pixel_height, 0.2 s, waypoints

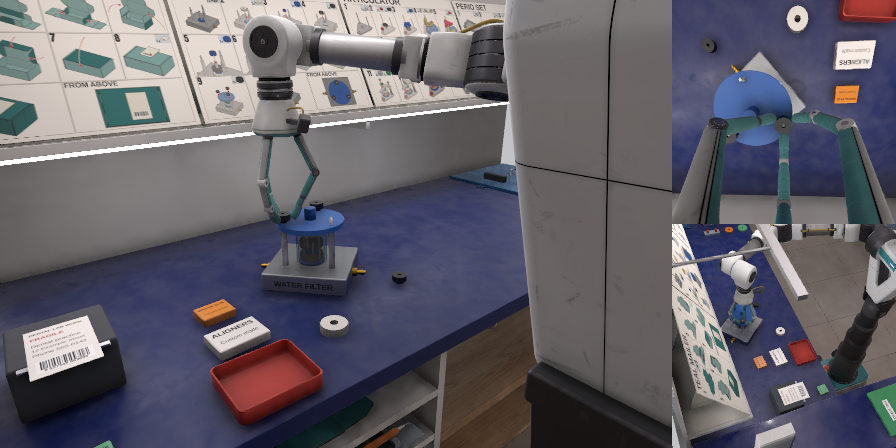R -102 267 784, 0 100 0, -99 0 -14, 28, tips 0 -20 199, 18 10 199, -18 10 200. Base. Camera 408, -1 35 94, 100 2 0

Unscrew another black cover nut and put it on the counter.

R281213141500495500492t500505500i496498500m503498500 B500500500
